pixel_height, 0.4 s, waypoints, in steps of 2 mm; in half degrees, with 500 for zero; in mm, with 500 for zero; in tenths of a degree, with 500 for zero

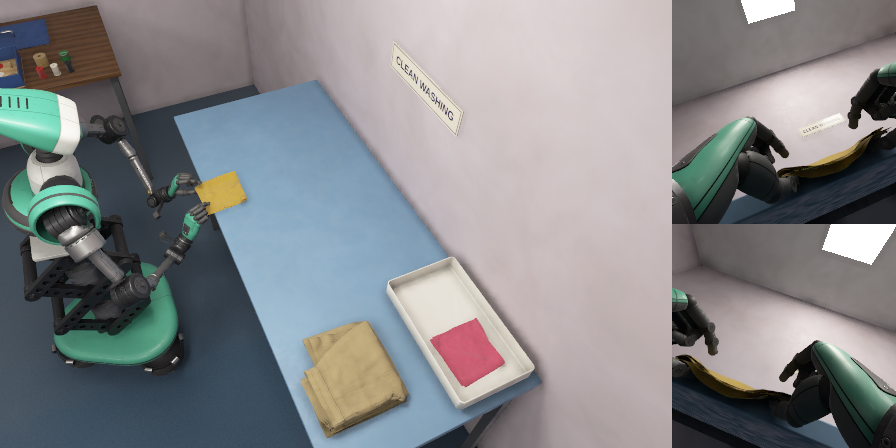R -464 1506 1306, 66 1 75, 2 -100 0, 14, tips 15 25 124, 15 66 125, 7 43 74, -10 40 66, -21 39 60. L -519 1508 1423, 100 2 2, -2 100 -1, 15, tips 15 -25 125, 15 -66 126, 6 -44 74, -10 -40 66, -21 -39 60. Base. Camera 2320, 2 77 63, 100 -2 0

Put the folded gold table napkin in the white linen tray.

R207208404500500500489t500508500i501492500m500500500r500501500l500500500 L198186402500500500489t500492500i501508500m500500500r499500500l500500500 B500500500
